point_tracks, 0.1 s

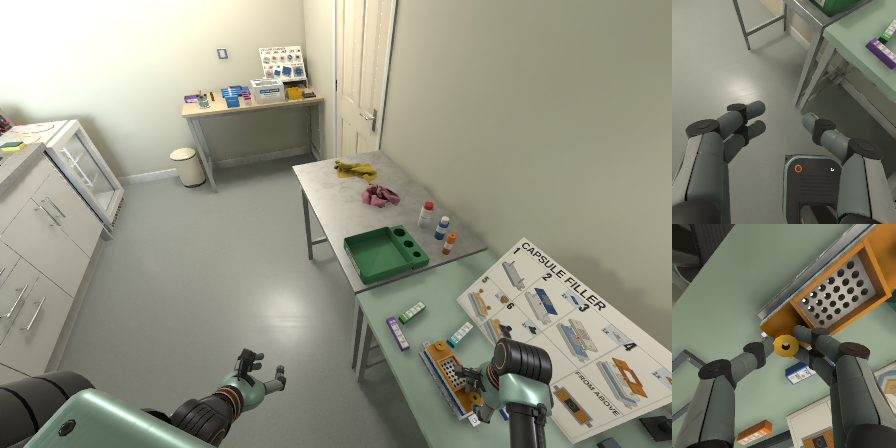R 341 428 638, 0 74 67, 28 -64 71, 16, tips 0 -17 145, 12 17 146, -12 15 147. L -159 336 614, 22 10 97, 95 21 -24, 38, tips 0 28 145, 12 -28 147, -12 -27 146. Base. Camera 823, 0 -74 -67
0: (494.5, 381.5, 0.558)
1: (475.0, 406.2, 0.626)
2: (473.7, 389.7, 0.651)
3: (0.000, -0.017, 0.145)
4: (0.012, 0.017, 0.146)
5: (-0.012, 0.015, 0.147)
10: (237.8, 392.5, 0.498)
11: (278.4, 369.9, 0.607)
12: (256.5, 361.3, 0.621)
13: (0.000, 0.028, 0.145)
14: (0.012, -0.028, 0.147)
15: (-0.012, -0.027, 0.146)
base: (0.000, 0.000, 0.000)

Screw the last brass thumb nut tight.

0: (493.7, 381.2, 0.558)
1: (471.7, 400.9, 0.633)
2: (475.4, 394.0, 0.644)
3: (0.000, -0.002, 0.139)
4: (0.012, 0.005, 0.142)
5: (-0.012, 0.003, 0.143)
10: (237.6, 392.5, 0.498)
11: (278.3, 369.9, 0.607)
12: (256.3, 361.4, 0.621)
14: (0.012, -0.028, 0.146)
15: (-0.012, -0.027, 0.147)
